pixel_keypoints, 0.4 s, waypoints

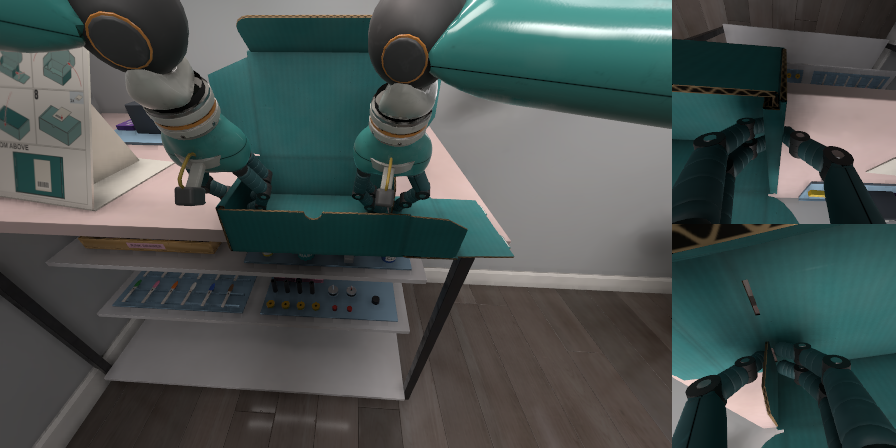R 71 -34 404, 5 47 88, -98 -13 12, 8, tips 0 -26 145, 12 -1 142, -12 -1 144. L -143 -37 387, 0 45 89, -100 -3 1, 3, tips 0 2 144, 12 -18 144, -12 -18 146. Base. Head 0 38. Camera 1046, 0 -79 -62

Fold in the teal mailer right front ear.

R556364469564456476521452480t500488501i500525504m500525503 L371384521399468514412469514t500480488i500508498m500525490 B500500500
